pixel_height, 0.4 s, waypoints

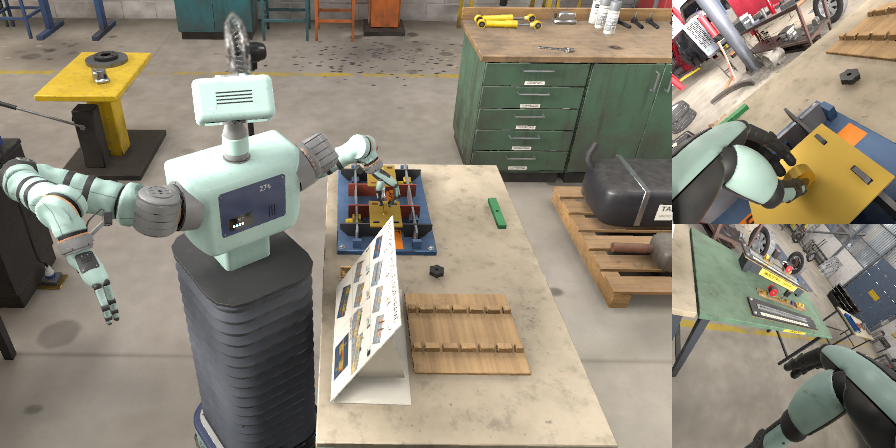R -453 796 878, 0 100 0, 58 0 -81, 81, tips 13 -10 103, 18 89 104, 3 90 105. L 167 1047 1644, -8 97 -21, -99 -6 10, 15, tips 14 -26 105, 20 -54 104, 3 -53 102. Base. Camera 1151, 0 57 82, 100 0 0

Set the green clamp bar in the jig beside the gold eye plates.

R104302356500500500500t500500500i500500500m500500500 L393197134500501500519t499510500i498492502m500491503 B500500500
